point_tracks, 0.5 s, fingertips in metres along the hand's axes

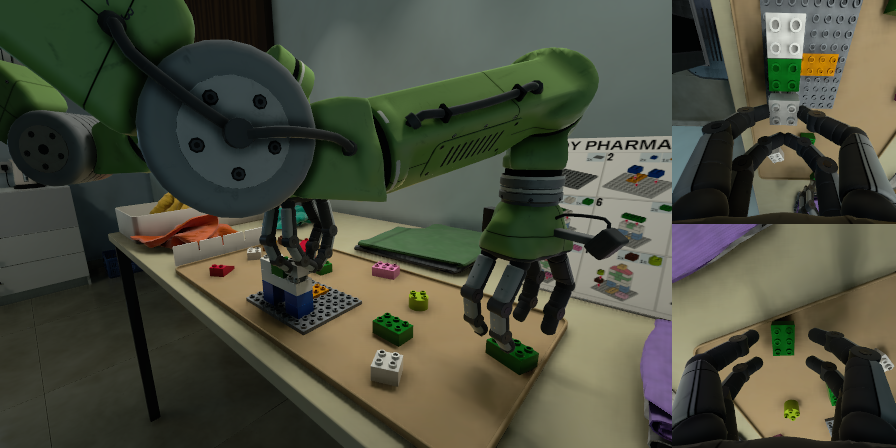R 213 120 391, 3 97 24, -90 13 -41, 54, tips 18 -35 146, 18 35 146, -18 34 146, -18 -34 147. L -44 55 485, 13 98 14, 71 -19 67, 24, tips 18 20 145, 18 -21 146, -18 -4 146, -18 5 146. Base. Camera 1031, -3 -97 -24
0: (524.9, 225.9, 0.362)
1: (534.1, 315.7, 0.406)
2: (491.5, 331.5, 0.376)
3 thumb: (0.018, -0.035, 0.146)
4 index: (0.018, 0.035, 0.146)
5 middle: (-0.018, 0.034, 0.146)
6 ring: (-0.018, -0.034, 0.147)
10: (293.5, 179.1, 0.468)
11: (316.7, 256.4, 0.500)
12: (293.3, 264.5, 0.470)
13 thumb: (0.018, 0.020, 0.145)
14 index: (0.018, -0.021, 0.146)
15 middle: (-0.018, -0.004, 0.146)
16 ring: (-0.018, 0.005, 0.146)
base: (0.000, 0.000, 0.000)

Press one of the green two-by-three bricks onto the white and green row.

0: (523.4, 226.0, 0.364)
1: (533.0, 315.3, 0.408)
2: (490.9, 331.1, 0.378)
5 middle: (-0.018, 0.035, 0.146)
10: (293.2, 180.7, 0.469)
11: (312.6, 259.1, 0.496)
12: (297.2, 264.4, 0.476)
13 thumb: (0.018, -0.013, 0.128)
14 index: (0.018, 0.027, 0.116)
15 middle: (-0.018, 0.040, 0.108)
16 ring: (-0.018, -0.036, 0.110)
